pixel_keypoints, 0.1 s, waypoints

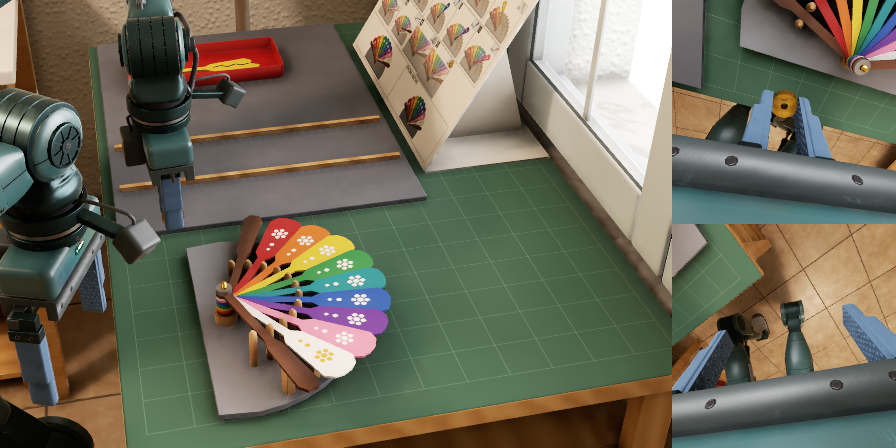R -231 103 911, 0 82 58, -15 57 -81, 110. L -191 -15 1216, 0 81 58, 29 56 -78, 22. Base. Camera 808, 0 -82 -58

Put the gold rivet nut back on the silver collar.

R213507500 L337353487349495495345482481 B500500500
